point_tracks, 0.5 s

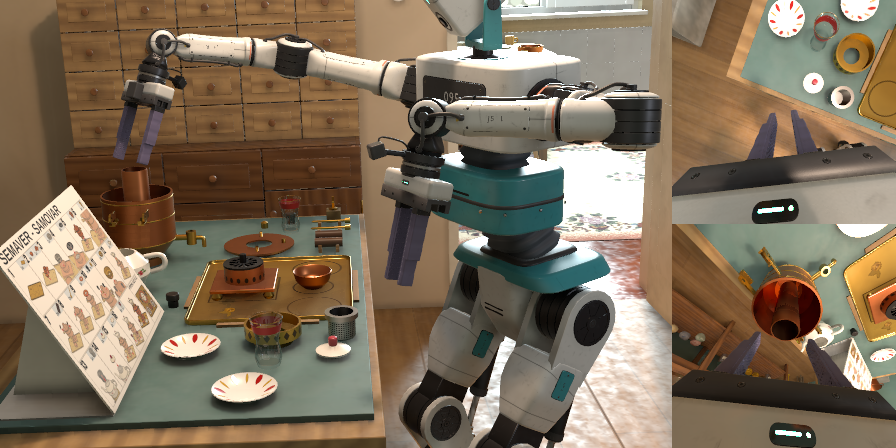R -454 -150 2075, -25 97 -2, 70 17 -69, 86. L 103 83 1520, -19 97 15, -50 -22 84, 27. Base. Camera 675, -4 -96 -28
0: (144.2, 102.9, 2.078)
1: (117.3, 152.3, 2.112)
2: (143.7, 158.1, 2.039)
10: (412.9, 202.2, 1.501)
11: (390.4, 270.4, 1.539)
12: (406.4, 278.2, 1.500)
base: (0.000, 0.000, 0.000)

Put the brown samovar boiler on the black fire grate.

0: (145.1, 112.9, 2.084)
1: (118.3, 161.9, 2.118)
2: (144.6, 168.0, 2.045)
10: (412.5, 202.2, 1.502)
11: (390.1, 270.4, 1.540)
12: (406.1, 278.2, 1.501)
